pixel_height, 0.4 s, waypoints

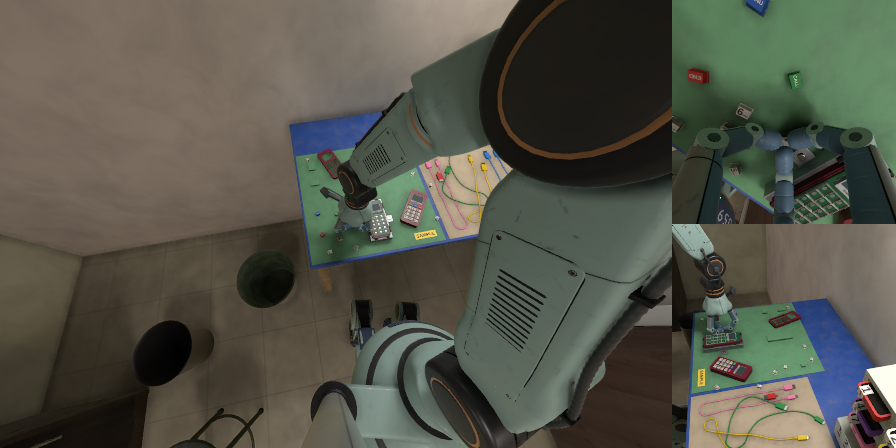R 49 614 270, 0 100 0, 86 0 52, 7, tips 0 -11 133, 11 6 133, -9 5 133. Base. Camera 619, 0 91 41, 100 0 0

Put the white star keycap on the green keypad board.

R354223022497491499493t500505496i493496494m506497496 B500500500
